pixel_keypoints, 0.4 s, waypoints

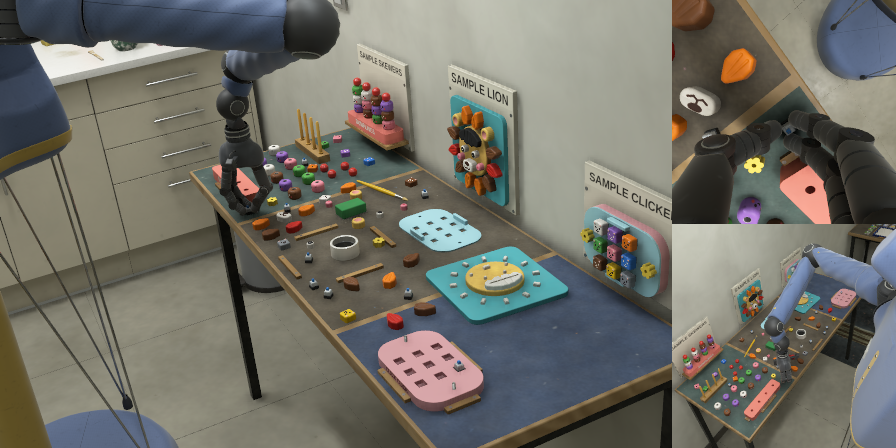R -214 -48 2170, 11 89 45, -95 -4 30, 4, tips 0 -14 177, 15 15 178, -15 10 178. Base. Camera 1735, -11 -89 -45

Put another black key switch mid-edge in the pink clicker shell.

R406400499416467499410467498t500507497i500495498m500497499 B500500500
